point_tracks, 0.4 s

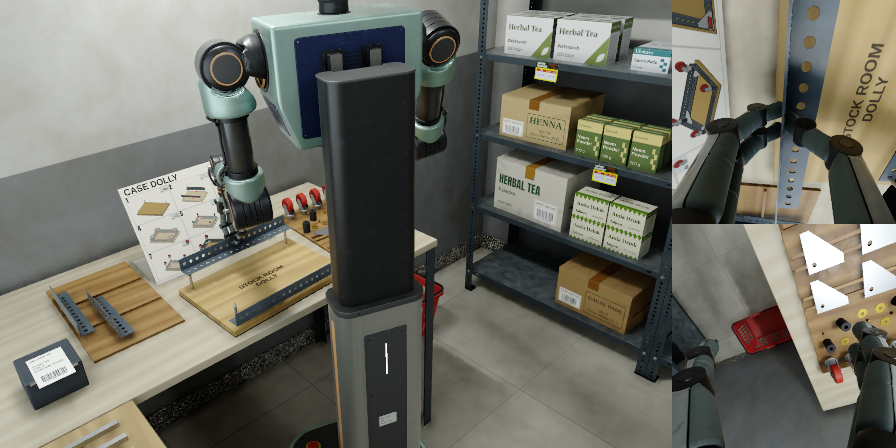R 149 -217 1869, 6 89 46, -94 21 -28, 126, tips 0 -75 146, 12 74 147, -12 74 147. L -297 46 1677, 5 90 44, 69 29 -66, 0, tips 0 6 145, 12 -6 146, -12 -6 146. Base. Camera 895, -6 -89 -46
0: (379.3, 121.9, 1.814)
1: (400.2, 153.3, 1.890)
2: (359.6, 161.1, 1.848)
3: (0.000, -0.075, 0.146)
4: (0.012, 0.074, 0.147)
5: (-0.012, 0.074, 0.147)
10: (229.0, 201.6, 1.624)
11: (236.3, 239.7, 1.671)
12: (232.4, 237.6, 1.684)
13: (0.000, 0.006, 0.145)
14: (0.012, -0.006, 0.146)
15: (-0.012, -0.006, 0.146)
base: (0.000, 0.000, 0.000)

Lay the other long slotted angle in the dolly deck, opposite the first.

0: (379.3, 121.9, 1.814)
1: (400.2, 153.3, 1.890)
2: (359.7, 161.1, 1.848)
10: (229.6, 204.5, 1.628)
11: (236.9, 242.4, 1.675)
12: (233.0, 240.4, 1.688)
13: (0.000, -0.015, 0.132)
14: (0.012, 0.010, 0.137)
15: (-0.012, 0.011, 0.137)
